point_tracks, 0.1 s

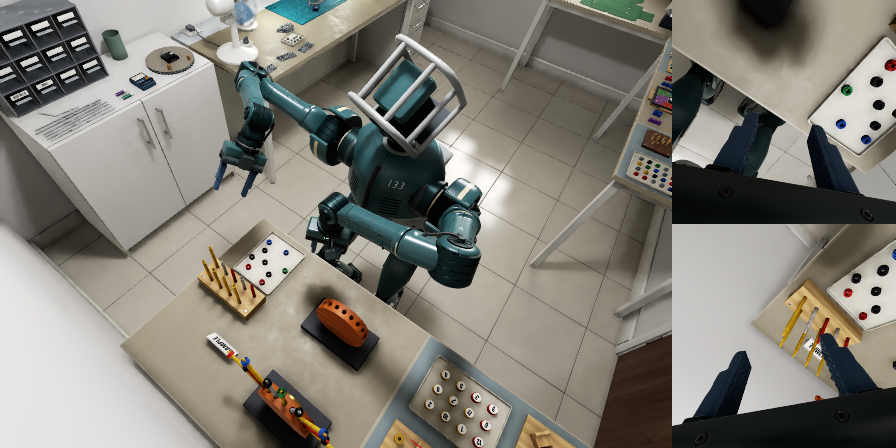R -287 -97 1002, -44 84 33, 80 20 56, 67. L -33 76 1039, -14 55 83, -97 -25 0, 48. Base. Camera 1036, 7 -58 -81
0: (245.7, 147.9, 0.962)
1: (214.2, 183.5, 0.977)
2: (245.0, 191.6, 1.026)
10: (328.7, 227.1, 0.940)
11: (311.6, 246.7, 1.039)
12: (334.8, 252.8, 1.039)
base: (0.000, 0.000, 0.000)

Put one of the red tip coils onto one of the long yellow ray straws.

0: (245.5, 148.0, 0.962)
1: (214.1, 183.6, 0.978)
2: (244.9, 191.7, 1.026)
10: (328.6, 227.1, 0.940)
11: (311.6, 246.8, 1.039)
12: (334.7, 252.8, 1.039)
base: (0.035, -0.009, -0.098)
